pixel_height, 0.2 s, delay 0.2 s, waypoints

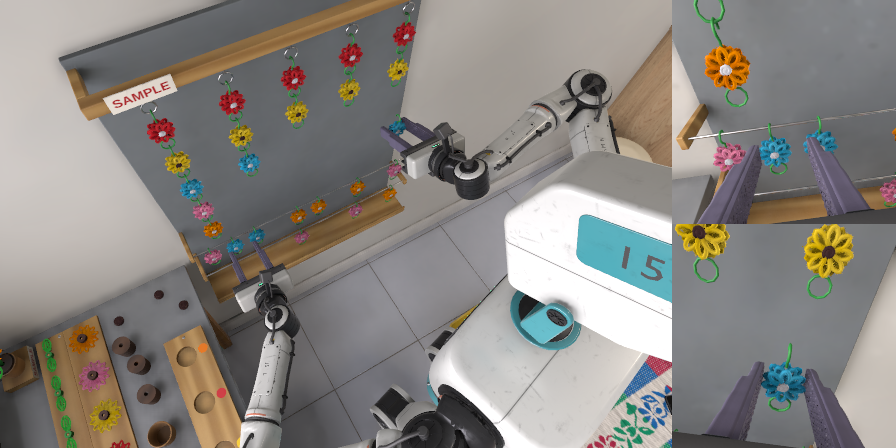R 136 786 674, -45 38 80, 87 0 49, 45. L -232 1020 469, -45 38 81, 87 0 49, 52. Base. Camera 1190, 0 88 47, 100 0 0

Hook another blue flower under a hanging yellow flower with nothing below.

R404107449500501501498 L241257131500501500500 B500500500
